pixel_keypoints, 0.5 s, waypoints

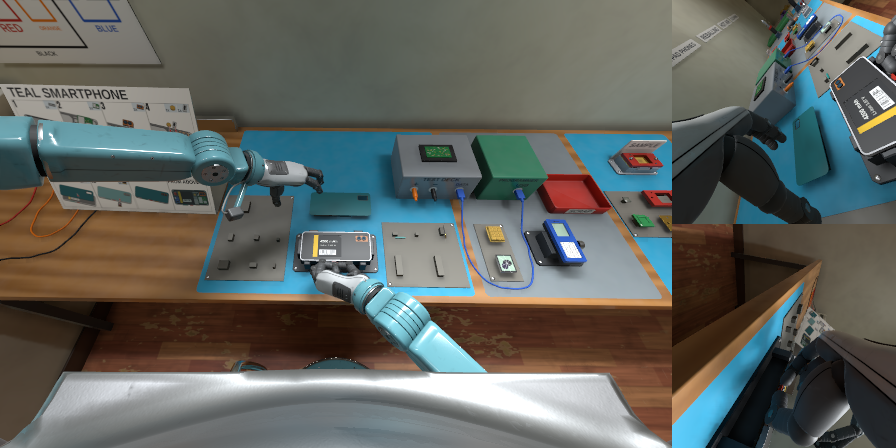R -6 85 596, -3 -42 91, -100 -2 -4, 3, tips 18 33 106, 18 58 108, 7 44 65. L -89 -68 613, 8 32 94, -94 34 -4, 88, tips 15 5 125, 21 -98 126, 4 -98 125. Base. Head 0 58. Camera 586, 0 -53 -85

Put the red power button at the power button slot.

R498604502499553501493553502t500502498i501496498m500500500 L448416500441466500482445499t500500500i500500500m500500500 B500500500 E500499
